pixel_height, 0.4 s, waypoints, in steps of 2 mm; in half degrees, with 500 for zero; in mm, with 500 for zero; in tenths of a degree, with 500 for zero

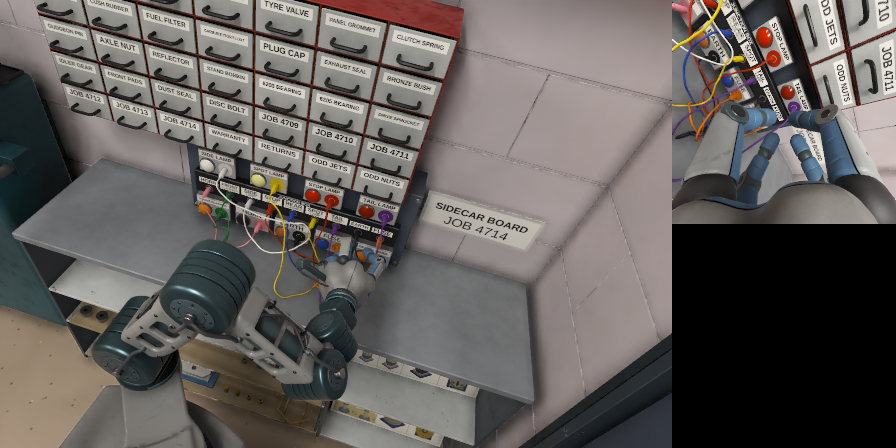R 139 686 606, 22 25 94, 93 -35 -12, 33, tips 0 -26 157, 22 0 157, 0 26 158, -22 0 158. Base. Camera 1644, 10 70 71, 99 -14 0

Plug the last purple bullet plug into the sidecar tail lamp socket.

R326255480493514568501i500500500m500500500r499500501
